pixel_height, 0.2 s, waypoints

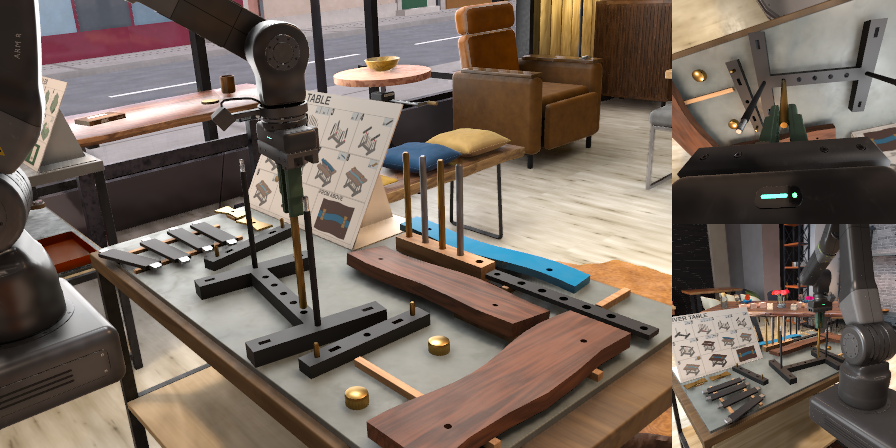R -88 319 947, 0 100 1, -46 -1 89, 11. Base. Camera 532, -3 35 94, 100 8 0

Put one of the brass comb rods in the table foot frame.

R292208208500500500489 B500501500
